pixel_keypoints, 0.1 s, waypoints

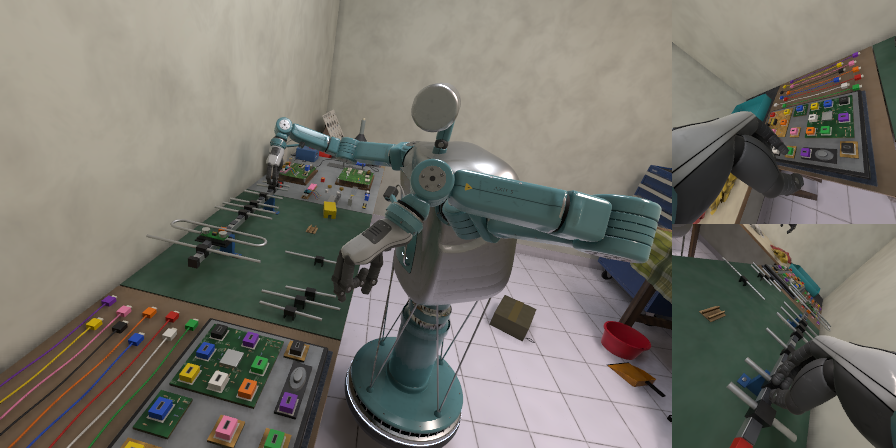R -246 -164 1366, -16 89 42, -19 39 -90, 5, tips 15 34 124, 23 53 123, 6 56 123. L 32 116 599, -14 89 44, 83 -14 54, 21, tips 15 -22 124, 15 -72 125, 7 -43 74. Base. Camera 1376, 14 -89 -44

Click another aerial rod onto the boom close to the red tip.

R439393503439435507435440499t500499500i502514504m500508503 L528507502527593504506603500t500500500i500500500m500500499 B500500500
